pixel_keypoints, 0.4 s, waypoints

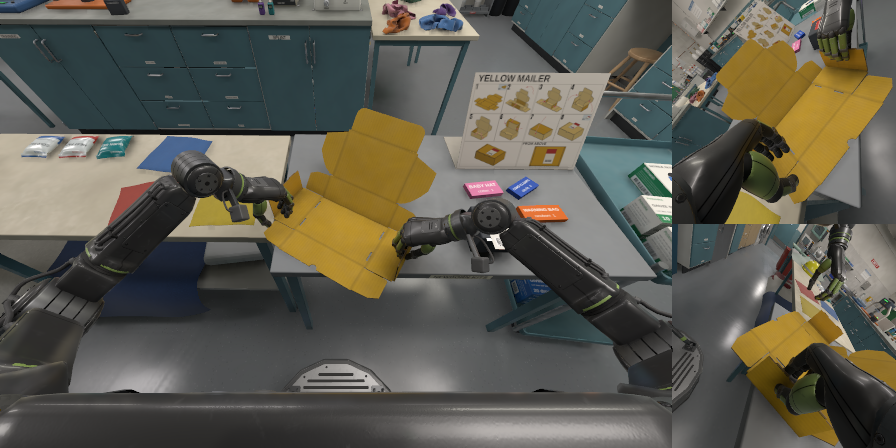R 179 80 640, -9 57 82, -97 -25 7, 0, tips 17 44 122, 19 57 125, 5 54 124, -12 51 120, -27 54 109. L -146 -16 623, 0 59 81, -77 51 -37, 34, tips 15 -23 124, 21 -71 125, 5 -71 125, -13 -72 122, -28 -74 109. Base. Head 0 54. Camera 1428, 0 -59 -81

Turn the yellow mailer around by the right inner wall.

R590490533576531528568531524t501521489i501480491m500497499r500500500l500500500 L429437500432496502447482498t500499500i500500500m500500500r500500500l500500500 B500500500 E497499
